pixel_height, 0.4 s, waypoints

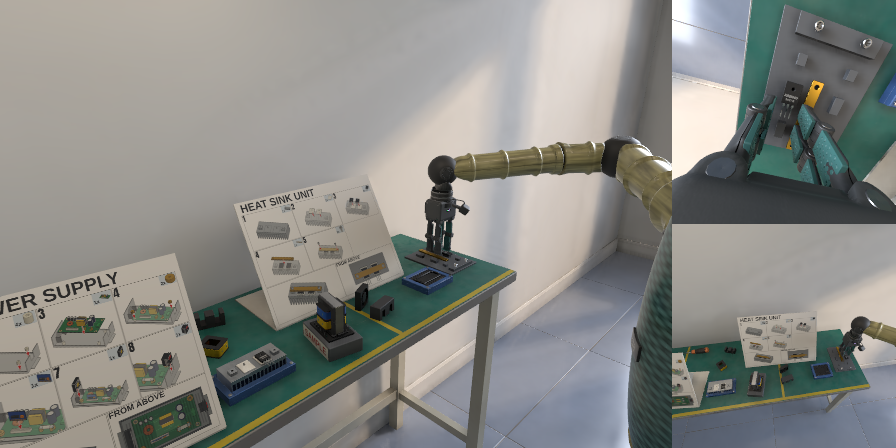R 301 532 1295, 0 100 0, -77 0 -64, 31. Base. Camera 566, -1 33 94, 100 2 0

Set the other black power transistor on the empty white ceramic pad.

R438244034500500500480 B500500500
